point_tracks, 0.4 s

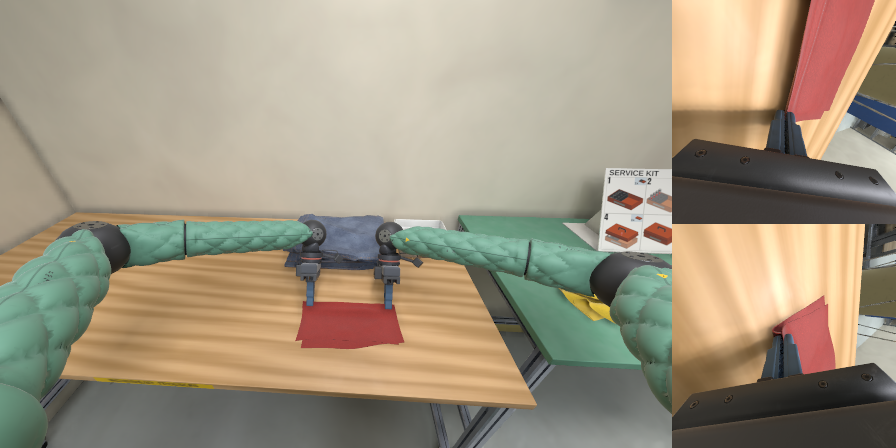R 158 245 775, -3 100 -3, -4 -3 -100, 3. L -79 238 786, -3 100 -3, -4 -3 -100, 2. Base. Head 3 33. Camera 1455, 0 -83 -55
0: (388.1, 263.8, 0.778)
1: (386.4, 302.4, 0.787)
2: (387.6, 304.5, 0.764)
10: (310.4, 261.3, 0.789)
11: (308.7, 301.3, 0.775)
12: (309.8, 299.3, 0.797)
base: (0.000, 0.000, 0.000)
head: (0.052, 0.574)

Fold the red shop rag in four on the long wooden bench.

0: (388.1, 263.2, 0.777)
1: (386.1, 300.7, 0.796)
2: (388.3, 304.8, 0.754)
10: (311.0, 260.2, 0.789)
11: (308.3, 301.2, 0.764)
12: (310.4, 297.4, 0.808)
